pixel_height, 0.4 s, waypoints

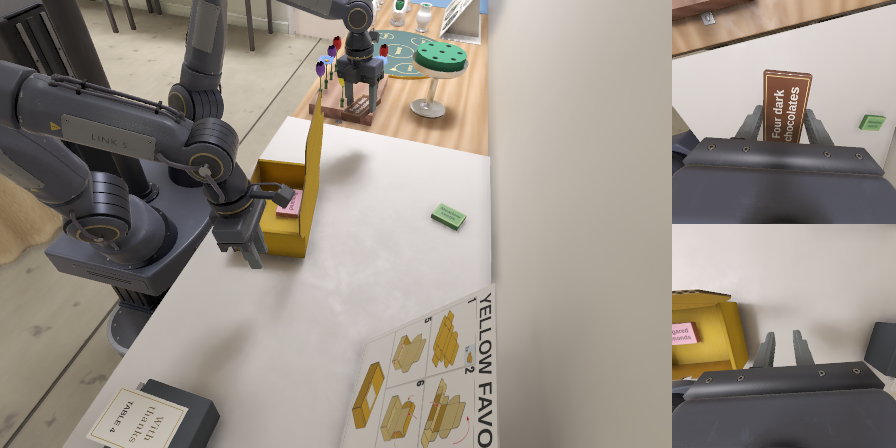R -107 544 425, 20 98 -3, -12 0 -99, 25. L 98 531 937, 13 99 -4, 83 -14 -54, 58. Base. Camera 686, 4 73 68, 100 -6 0

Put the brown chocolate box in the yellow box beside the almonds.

R257254142500500500500 L302082210500516505498 B500500500
